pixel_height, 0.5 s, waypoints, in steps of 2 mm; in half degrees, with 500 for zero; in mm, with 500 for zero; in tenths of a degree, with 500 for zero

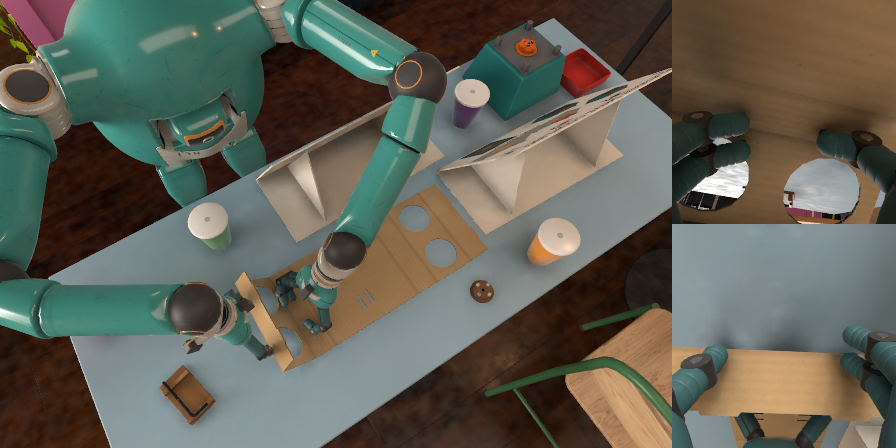R -165 861 191, 16 98 10, -60 2 80, 88, tips 0 -53 146, 12 52 146, -12 52 147. L -90 939 238, -43 87 -26, 65 9 -75, 45, tips 0 31 129, 12 -30 130, -12 -31 131. Base. Camera 1706, -1 90 43, 100 1 0

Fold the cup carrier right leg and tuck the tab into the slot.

R279307433508499489499t500500500i500500500m500500500 L296313380500500500502t500502502i500500503m500500500 B500500500
